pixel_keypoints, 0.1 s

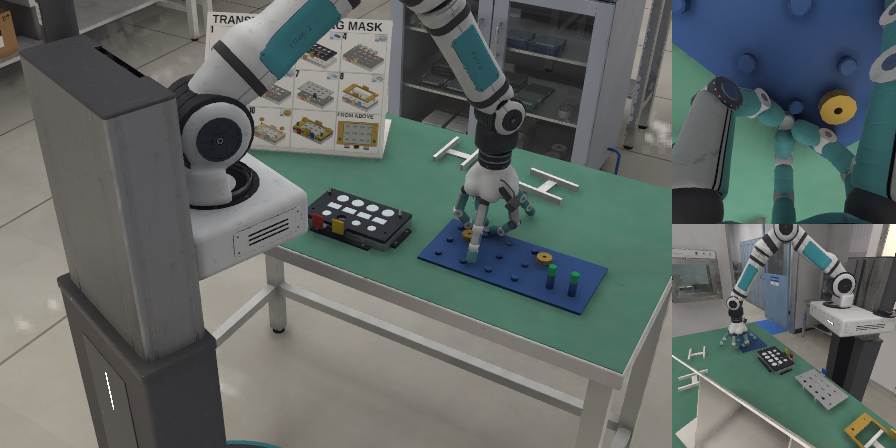R 290 11 1610, 1 83 56, -75 -36 55, 12, tips 0 -13 133, 103 -34 137, 9 12 133, -9 11 133, -104 -34 137. Base. Camera 919, -1 -83 -56

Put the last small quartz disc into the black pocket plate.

R654426500653509502644504498t500504497i495502504m498497497r502497497l503502502
